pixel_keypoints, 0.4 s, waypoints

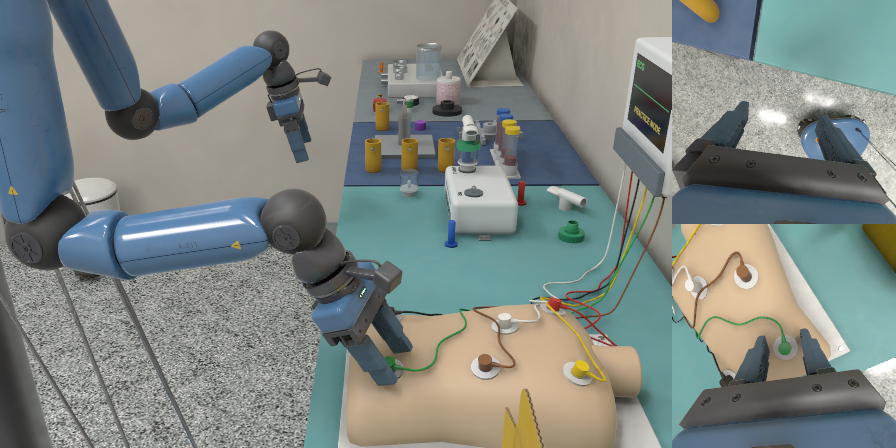R 70 170 876, 53 77 35, -41 59 -70, 45. L -73 -170 1534, 27 84 47, -2 49 -87, 94. Base. Camera 633, -3 -90 -43

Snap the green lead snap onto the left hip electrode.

R501575486 L450308500 B500500500
